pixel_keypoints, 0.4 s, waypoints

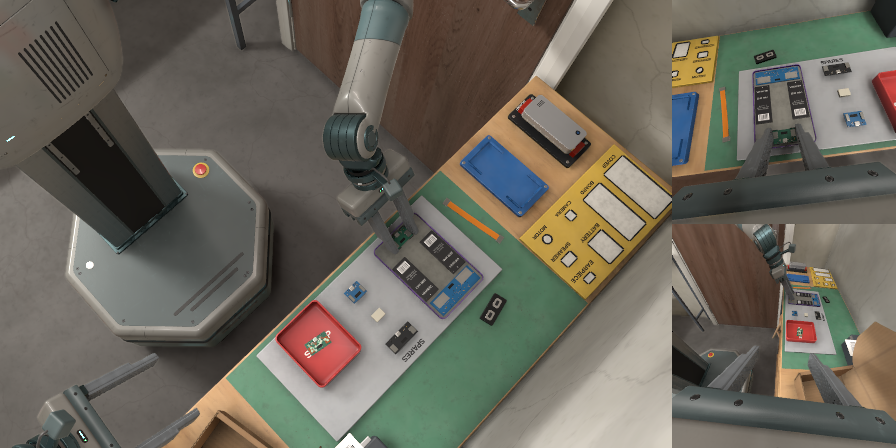R -242 240 950, 57 -26 78, 64 73 -22, 90. L 119 23 1199, 38 61 70, -71 67 -21, 42. Base. Camera 1179, 0 -29 -96

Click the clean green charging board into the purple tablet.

R262808500310701500354791500 L542454500549538499578495501 B500500500
